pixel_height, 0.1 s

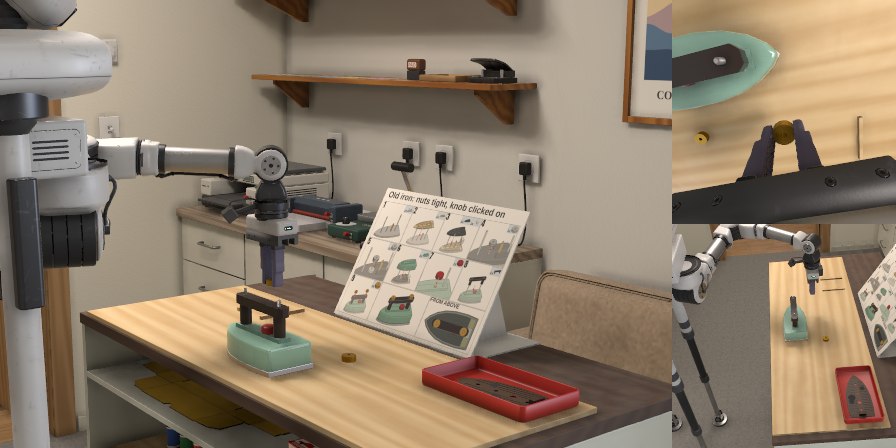R -123 447 1956, 0 100 0, -60 0 80, 23. Base. Camera 580, 0 17 99, 100 0 0

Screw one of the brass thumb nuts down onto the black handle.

R265272150499449501492 B500500500
